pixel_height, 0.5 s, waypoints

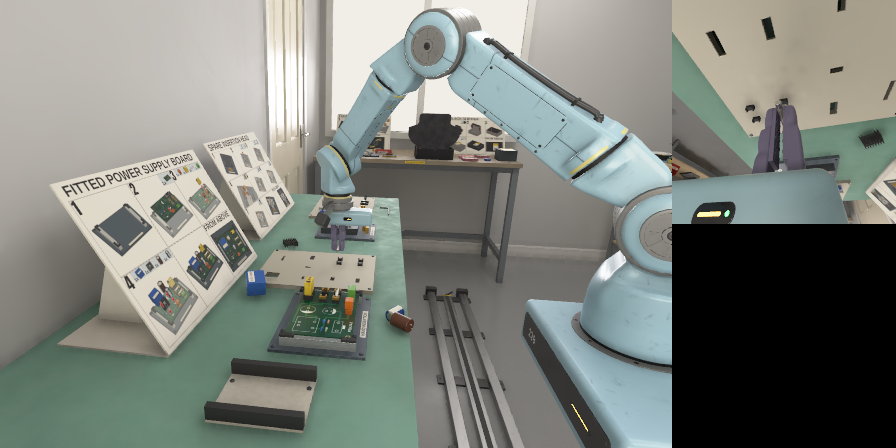R 8 324 893, 0 100 0, -99 0 13, 5. Camera 383, 1 29 96, 100 -2 0

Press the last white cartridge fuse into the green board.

R325259080500500500495
